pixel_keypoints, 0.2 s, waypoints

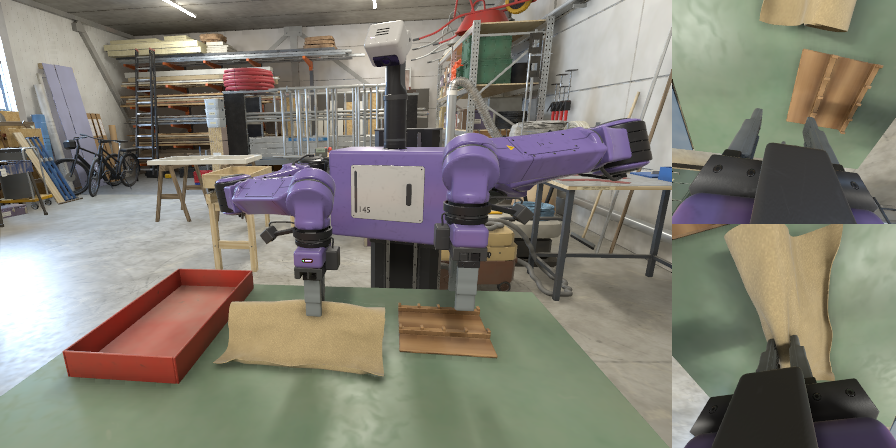R -38 152 698, 2 96 26, -16 26 -95, 19. L 205 113 615, 2 97 26, 15 -26 95, 60. Base. Camera 404, -2 -97 -26

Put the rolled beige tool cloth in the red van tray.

R474485482481576475474585490 L628496502619586501627617502 B500500500
